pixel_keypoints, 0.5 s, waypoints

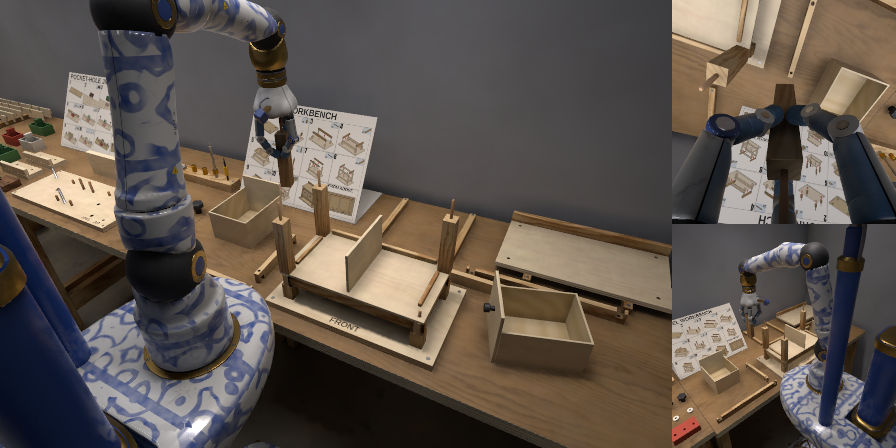R -120 -161 956, 5 82 57, -76 -34 55, 20, tips 0 -9 146, 8 6 146, -30 17 148. Base. Camera 697, -5 -82 -56

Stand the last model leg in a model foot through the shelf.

R454245362465344374457339369t500500500i498501499m505497499 B500500500
